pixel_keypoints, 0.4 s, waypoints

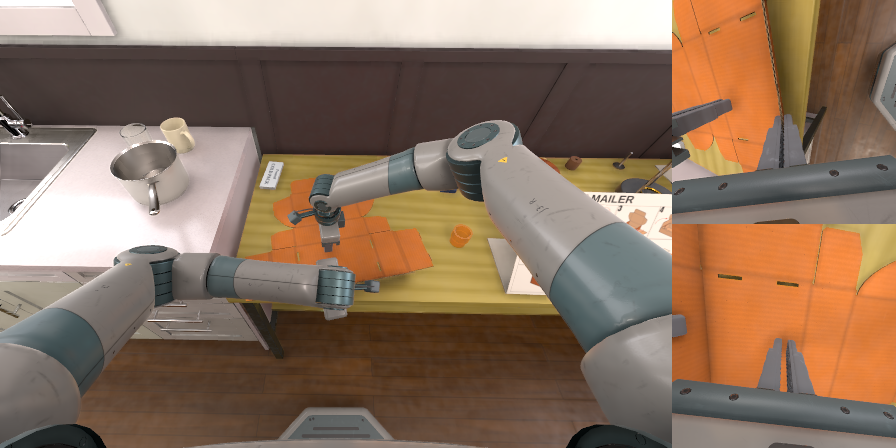R -25 67 901, -1 53 85, -16 -84 52, 8. L -24 174 801, -9 22 97, 18 96 -20, 3. Base. Head 0 52. Camera 1585, 0 -61 -79

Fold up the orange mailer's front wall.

R505448401506505396501477423 L481623459483623466484614465 B500500500
